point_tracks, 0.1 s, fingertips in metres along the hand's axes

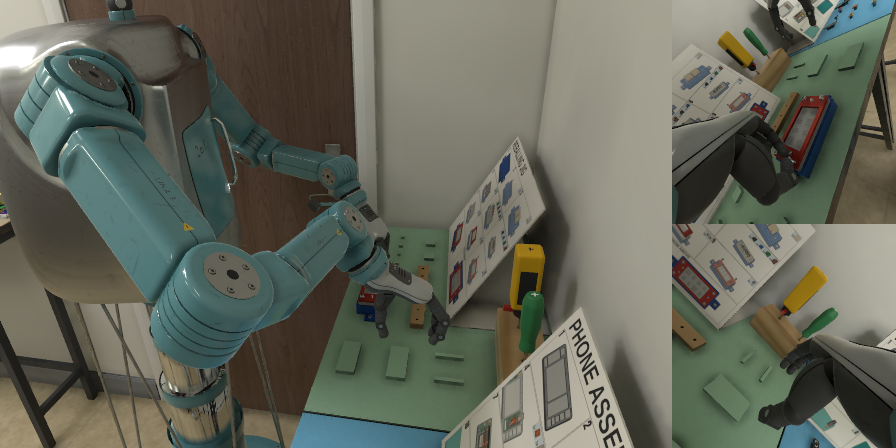R 118 177 793, 6 89 45, 99 0 -15, 64, tips 16 7 124, 21 86 125, 5 86 126. L 83 90 1103, 6 89 44, -73 -26 63, 0, tips 18 -36 106, 19 -54 108, 7 -44 63. Base. Camera 624, -6 -89 -45
0: (407.5, 268.5, 0.740)
1: (381.6, 329.9, 0.800)
2: (433.4, 331.8, 0.787)
3 thumb: (0.016, 0.007, 0.124)
4 index: (0.021, 0.086, 0.125)
5 middle: (0.005, 0.086, 0.126)
10: (370.1, 215.0, 1.050)
11: (368.2, 261.1, 1.110)
12: (375.1, 263.9, 1.097)
13 thumb: (0.018, -0.036, 0.106)
14 index: (0.019, -0.054, 0.108)
15 middle: (0.007, -0.044, 0.063)
base: (0.000, 0.000, 0.000)

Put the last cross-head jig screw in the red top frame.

0: (407.5, 268.5, 0.740)
1: (381.6, 329.9, 0.800)
2: (433.5, 331.8, 0.787)
5 middle: (0.005, 0.087, 0.126)
10: (370.0, 216.3, 1.052)
11: (368.2, 262.3, 1.111)
12: (375.0, 265.1, 1.098)
13 thumb: (0.019, -0.041, 0.103)
14 index: (0.020, -0.049, 0.105)
15 middle: (0.007, -0.045, 0.063)
